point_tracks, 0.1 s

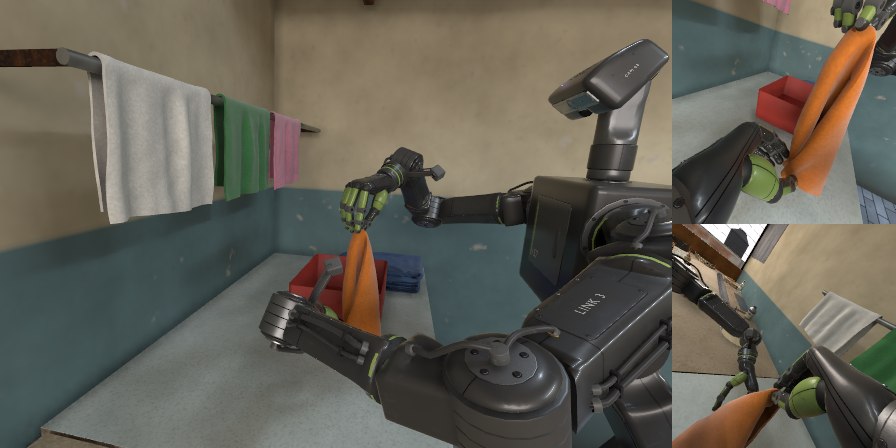R 46 7 698, -34 93 -11, -64 -31 -70, 0, tips 18 37 125, 22 53 126, 3 47 125, -13 47 121, -28 49 109. L 15 213 671, 65 57 50, 48 20 -85, 24, tips 15 -28 125, 21 -67 125, 4 -66 125, -12 -65 122, -28 -67 109. Base. Camera 487, 4 -98 -21
0: (375.9, 173.5, 0.710)
1: (359.9, 227.7, 0.705)
2: (354.2, 224.8, 0.691)
3: (0.018, 0.037, 0.125)
4: (0.022, 0.053, 0.126)
5: (0.003, 0.047, 0.125)
6: (-0.013, 0.047, 0.121)
7: (-0.028, 0.049, 0.109)
10: (300.3, 302.1, 0.611)
11: (348.0, 334.1, 0.652)
12: (337.1, 323.8, 0.690)
13: (0.015, -0.028, 0.125)
14: (0.021, -0.067, 0.125)
15: (0.004, -0.066, 0.125)
16: (-0.012, -0.065, 0.122)
17: (-0.028, -0.067, 0.109)
base: (0.000, 0.000, 0.000)

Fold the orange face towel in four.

0: (375.9, 173.5, 0.710)
1: (360.0, 227.6, 0.705)
2: (354.2, 224.7, 0.691)
3: (0.020, 0.074, 0.105)
4: (0.019, 0.029, 0.115)
5: (0.005, 0.036, 0.119)
10: (301.8, 303.0, 0.610)
11: (348.3, 333.9, 0.655)
12: (339.5, 325.5, 0.685)
13: (0.015, -0.032, 0.125)
14: (0.021, -0.063, 0.125)
15: (0.004, -0.061, 0.125)
16: (-0.012, -0.060, 0.122)
17: (-0.028, -0.062, 0.109)
